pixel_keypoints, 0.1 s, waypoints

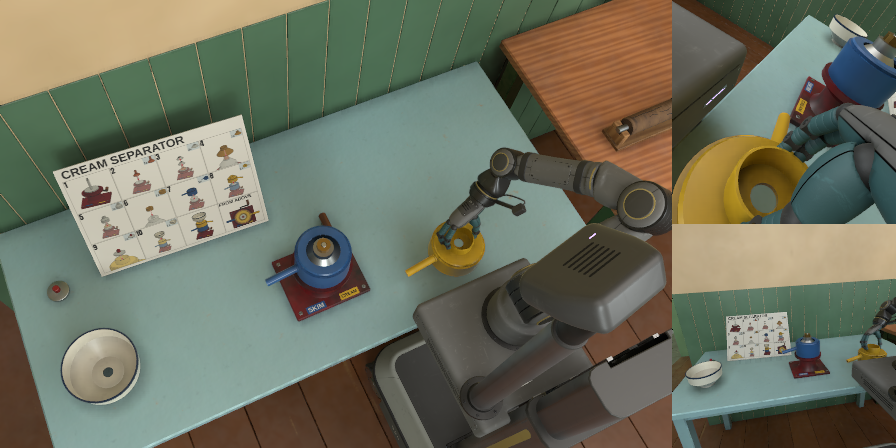R 284 36 1563, 5 66 75, -93 30 -19, 54, tips 13 3 105, 18 70 105, 3 70 105. Base. Camera 2266, 5 -42 -91

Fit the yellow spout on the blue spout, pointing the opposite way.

R638433430645486433620498435t501517499i499490499m500494499 B500500500
